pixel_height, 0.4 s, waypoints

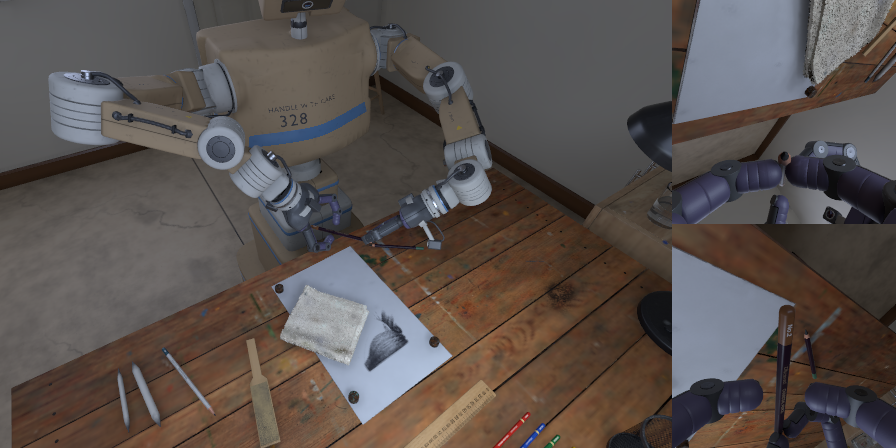R 4 564 537, 58 80 17, 30 -40 86, 23, tips 0 -20 130, 0 20 131. L 62 563 513, -82 56 -11, -28 -57 -78, 2, tips 0 9 131, 0 -9 129. Camera 663, 1 71 70, 100 -1 0

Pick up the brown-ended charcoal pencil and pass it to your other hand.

R336232093500500500498t500503500i500498500 L362239100500500500498t500497498i500505497
